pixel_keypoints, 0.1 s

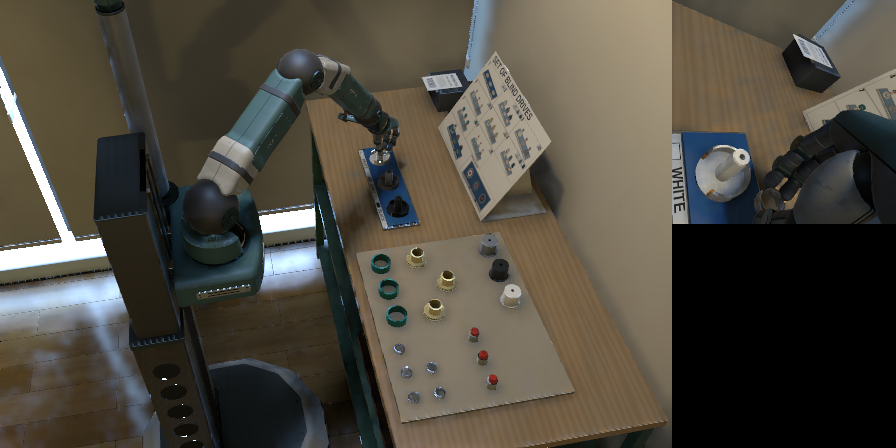R 139 -217 2052, 1 69 72, 61 -58 55, 18, tips 16 29 124, 24 62 126, 6 63 125. Base. Camera 1434, -1 -69 -72

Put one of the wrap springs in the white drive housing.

R546325516542378518546371514t501510498i499496499m500495498
